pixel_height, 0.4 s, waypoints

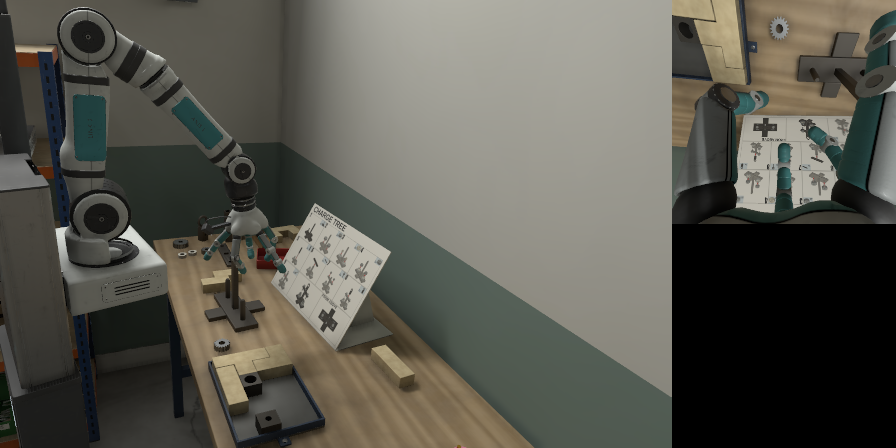R -179 567 1193, 13 99 5, 39 -10 91, 67, tips 0 -42 146, 112 -36 130, 24 33 146, -24 34 146, -111 -36 131. Base. Camera 797, 2 35 93, 100 -7 0

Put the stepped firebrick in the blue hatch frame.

R245241241521559500503t500498501i501499499m501502501r499501501l498500498 B500500500
